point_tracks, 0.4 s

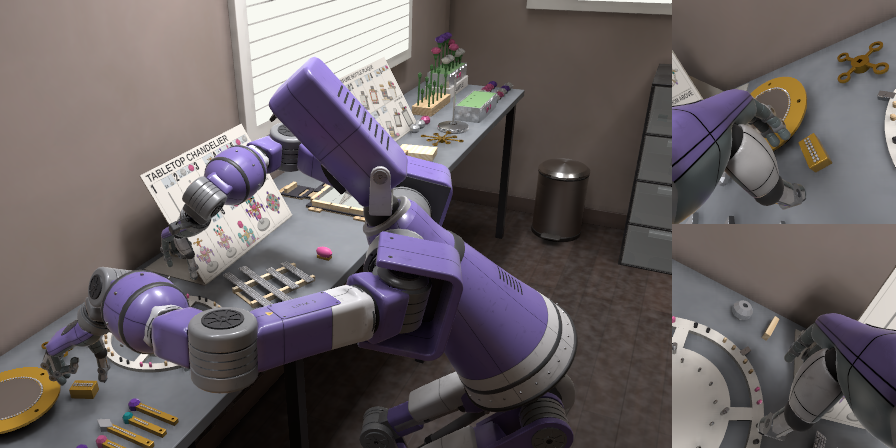R -350 99 1470, 4 89 45, -75 -27 60, 49, tips 15 3 124, 16 91 125, 6 43 75, -10 40 66. L -461 276 1184, 4 90 44, 100 -1 -7, 56, tips 15 -11 124, 24 -83 125, 6 -83 125, -10 -41 66. Base. Camera 827, -3 -89 -45
0: (172.4, 219.2, 1.417)
1: (189.7, 271.4, 1.450)
2: (171.2, 262.1, 1.491)
3: (0.015, 0.003, 0.124)
4: (0.016, 0.091, 0.125)
5: (0.006, 0.043, 0.075)
6: (-0.010, 0.040, 0.066)
10: (67.5, 319.7, 1.131)
11: (102.2, 374.5, 1.182)
12: (61.5, 374.1, 1.187)
13: (0.015, -0.011, 0.124)
14: (0.024, -0.083, 0.125)
15: (0.006, -0.083, 0.125)
16: (-0.010, -0.041, 0.066)
base: (0.000, 0.000, 0.000)

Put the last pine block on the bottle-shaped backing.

0: (139.3, 224.2, 1.471)
1: (156.2, 274.6, 1.504)
2: (139.4, 265.2, 1.546)
6: (-0.010, 0.040, 0.065)
10: (67.6, 319.8, 1.131)
11: (102.4, 374.6, 1.182)
12: (61.5, 374.1, 1.187)
